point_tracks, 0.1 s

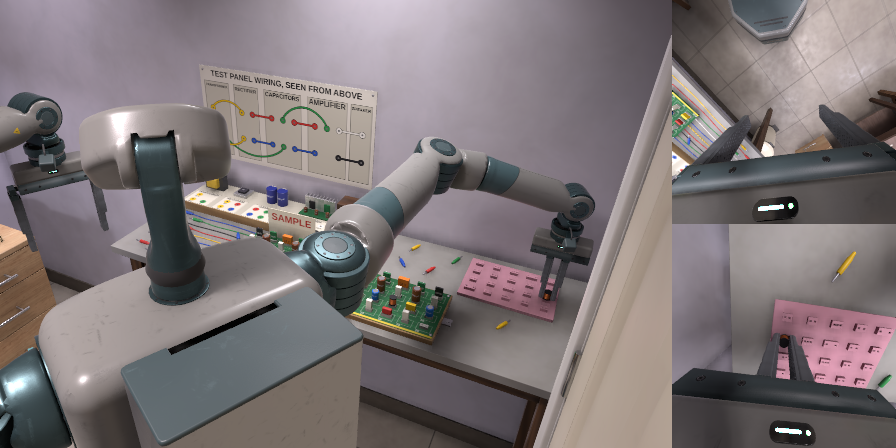R 530 173 1295, -2 86 51, -90 -24 37, 16. L -558 20 1084, -2 86 51, -80 30 -53, 128. Base. Camera 837, 2 -86 -51
0: (558.5, 252.3, 1.234)
1: (554.6, 294.1, 1.288)
2: (539.4, 289.9, 1.302)
10: (53.6, 181.0, 1.022)
11: (29.3, 243.9, 1.044)
12: (104.9, 222.2, 1.123)
base: (0.000, 0.000, 0.000)

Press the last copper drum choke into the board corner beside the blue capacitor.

0: (560.1, 247.6, 1.226)
1: (552.7, 288.9, 1.284)
2: (544.2, 286.6, 1.292)
10: (53.6, 180.9, 1.022)
11: (29.3, 243.9, 1.044)
12: (104.9, 222.2, 1.123)
